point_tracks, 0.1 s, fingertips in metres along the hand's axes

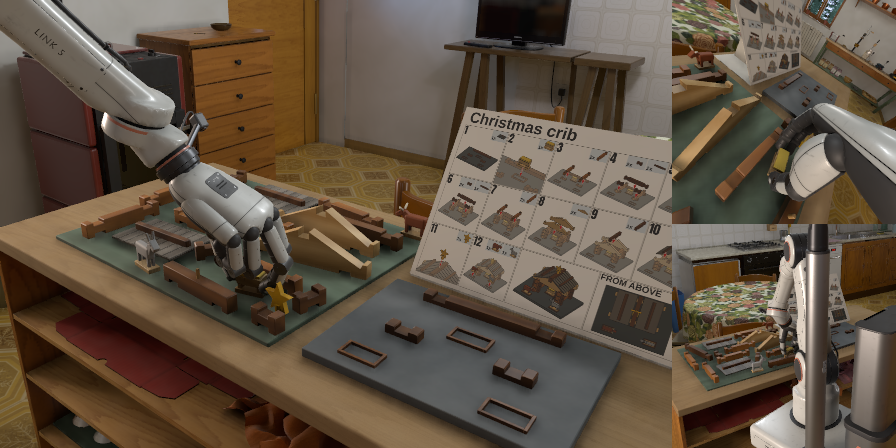R -133 78 984, 5 85 53, 92 18 -36, 44, tips 22 33 177, 34 98 178, 9 98 178, -14 57 94, -30 55 84. Base. Camera 502, 1 -92 -39
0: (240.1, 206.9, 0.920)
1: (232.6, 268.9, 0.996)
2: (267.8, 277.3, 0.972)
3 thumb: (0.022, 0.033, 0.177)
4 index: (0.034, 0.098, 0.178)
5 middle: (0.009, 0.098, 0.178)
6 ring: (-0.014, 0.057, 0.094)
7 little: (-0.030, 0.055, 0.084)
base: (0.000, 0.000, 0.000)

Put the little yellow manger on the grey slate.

0: (240.1, 206.6, 0.920)
1: (236.6, 269.7, 0.993)
2: (263.7, 276.0, 0.975)
3 thumb: (0.022, 0.034, 0.177)
4 index: (0.034, 0.097, 0.178)
5 middle: (0.010, 0.098, 0.178)
7 little: (-0.030, 0.055, 0.085)
